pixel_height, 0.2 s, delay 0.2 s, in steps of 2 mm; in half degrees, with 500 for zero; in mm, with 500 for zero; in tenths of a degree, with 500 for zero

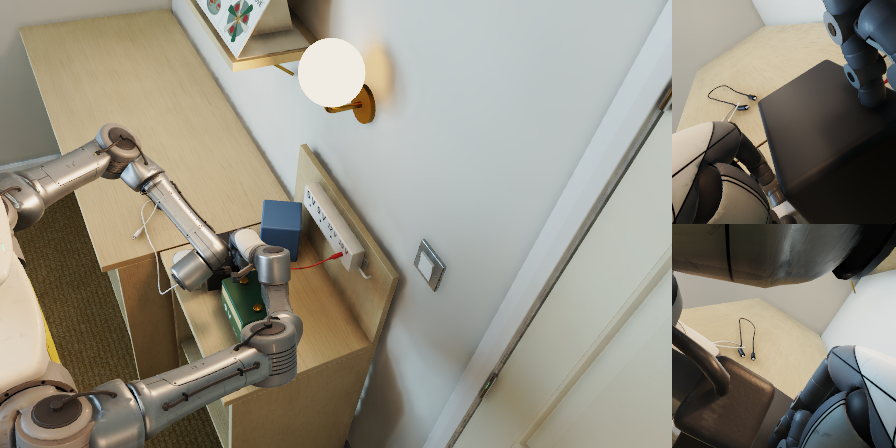R -106 1292 1060, -24 94 26, -41 -34 85, 0, tips 22 48 87, 19 52 134, 6 47 80, -11 43 71. L -205 1373 1038, 6 99 10, 38 7 -92, 0, tips 18 -41 122, 19 -63 123, 7 -49 67, -11 -47 60. Base. Camera 2153, 9 73 68, 99 -13 0

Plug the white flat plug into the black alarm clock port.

R233258426499500499500t500501500i499502501m500500500r500500500 L196277392500500500501t500478490i505523486m500500500r500500500 B500500500
